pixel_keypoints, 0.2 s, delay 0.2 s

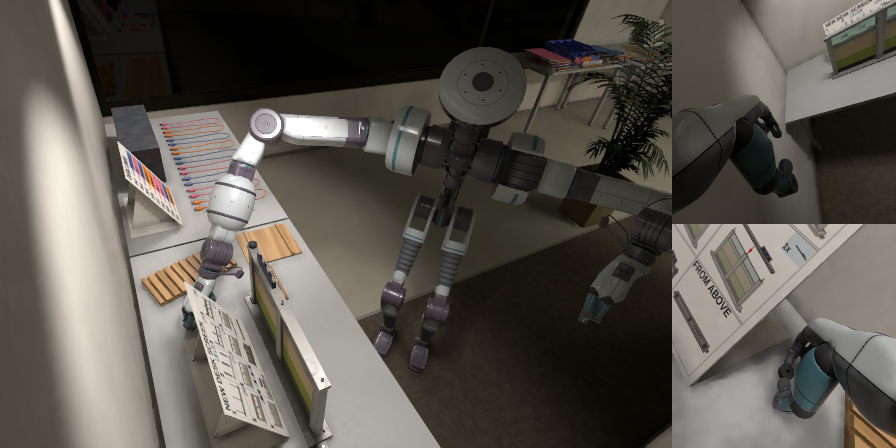R -451 329 1371, -9 78 62, -54 49 -69, 13, tips 24 34 133, 26 79 135, 9 54 93. L 630 222 1022, -9 78 62, 67 -42 61, 27, tips 24 -25 133, 25 -90 135, 9 -54 93. Base. Camera 1150, 8 -77 -63

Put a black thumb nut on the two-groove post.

R362608499369639496363646502t500507498i501495498m500499493 L772581500750624498746637502t500500501i500500500m500500500 B500500500
